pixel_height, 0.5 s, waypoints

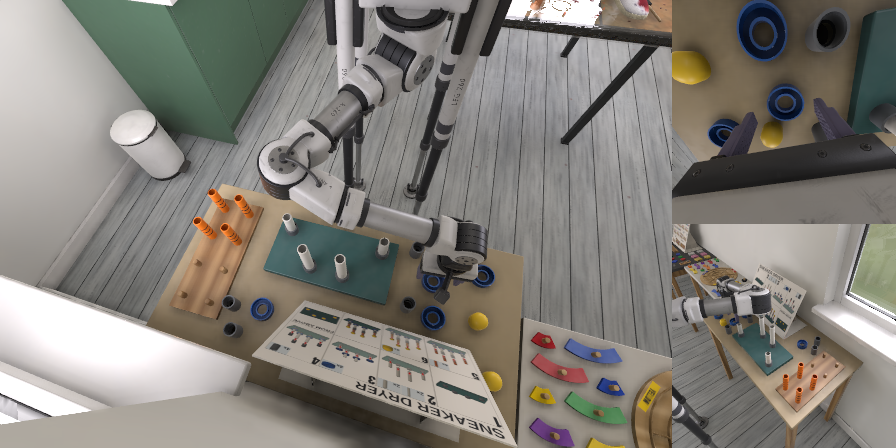R 211 763 212, 0 100 -1, -98 0 21, 80. Base. Camera 815, -5 90 43, 100 6 0

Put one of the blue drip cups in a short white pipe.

R434278027500518500479 B500500500
